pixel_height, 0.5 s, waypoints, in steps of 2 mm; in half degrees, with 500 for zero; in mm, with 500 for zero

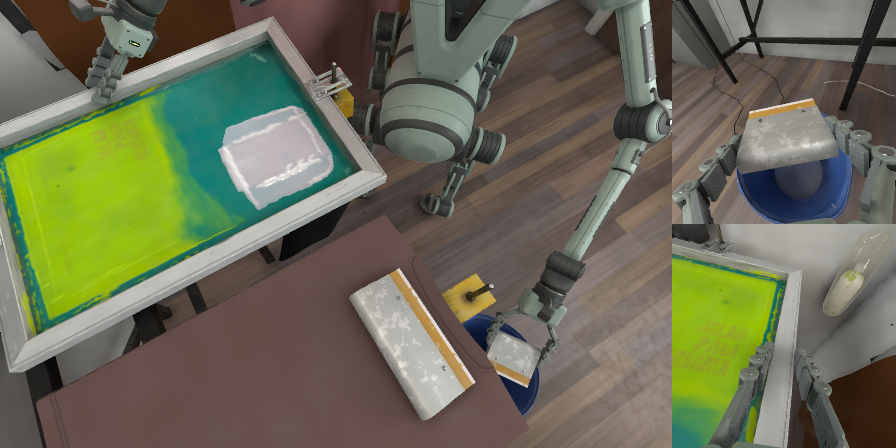R -464 553 509, -67 64 -38, -49 0 87, 32. L 432 929 32, -35 57 -74, -90 0 43, 109. Camera 1332, 0 93 37, 100 0 0

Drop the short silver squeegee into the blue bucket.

R099087388501500499468 L499362167499484499491
